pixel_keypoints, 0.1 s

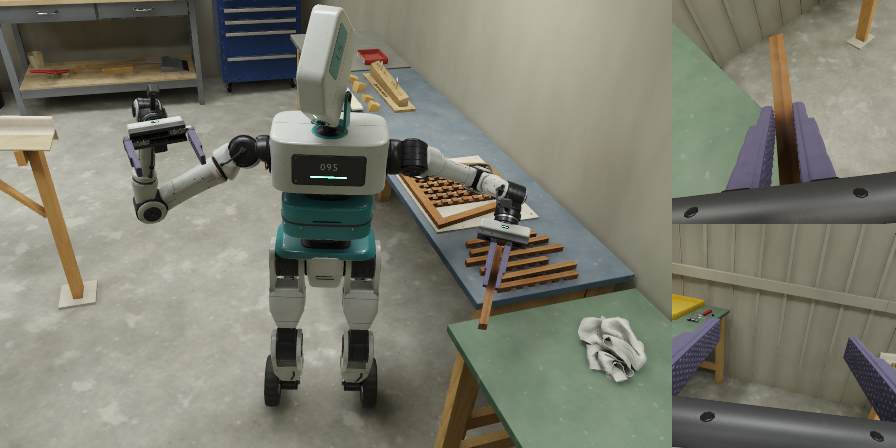R -367 -135 1256, 43 59 -68, -90 23 -37, 128. L 403 154 1460, -30 91 -29, -94 -22 26, 19. Base. Camera 1130, 4 -81 -58

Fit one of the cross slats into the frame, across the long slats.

R324369500 L663524500650585499658589502 B484499544
